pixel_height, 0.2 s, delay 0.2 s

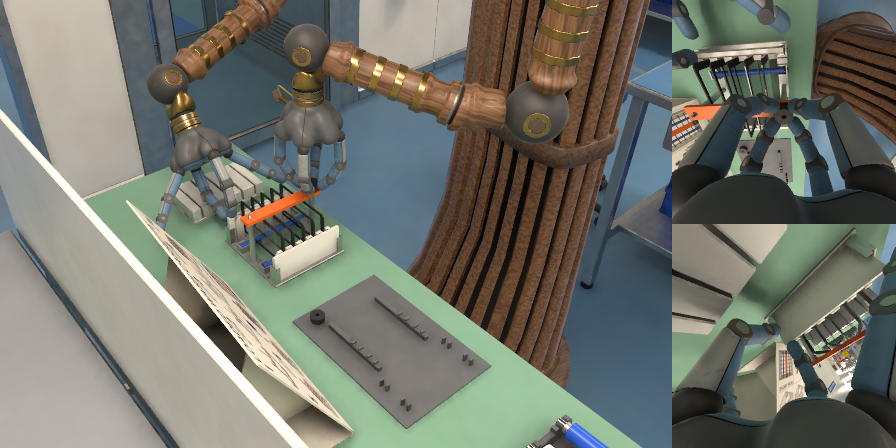R -229 862 1149, 41 76 -51, 48 -65 -59, 20, tips 0 -20 179, 146 0 157, 0 20 179, -146 0 157. L -54 794 1159, 0 100 0, 17 0 99, 23, tips 0 22 178, 22 0 178, -1 -21 178, -21 1 179. Base. Camera 928, 0 62 79, 100 0 0

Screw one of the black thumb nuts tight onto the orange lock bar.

R226211063501500501485t500500500i499500500m500491496r500500500 L310180134500587500485t500495497i494502497m501508496r509499495 B500500500
